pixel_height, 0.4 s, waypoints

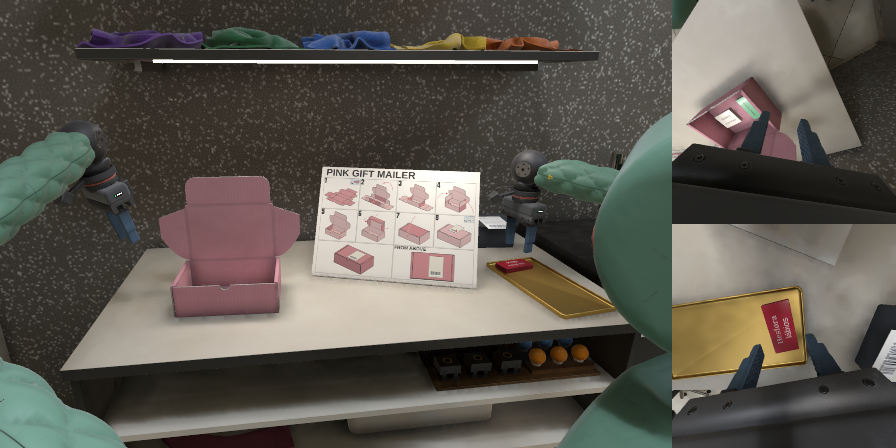R 492 431 1115, 0 100 0, -34 0 94, 59. L -448 324 893, 19 96 19, -77 2 64, 40. Base. Camera 505, 0 32 95, 100 0 0

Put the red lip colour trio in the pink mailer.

R516261022500500500501 L127234181500500500500 B500500500
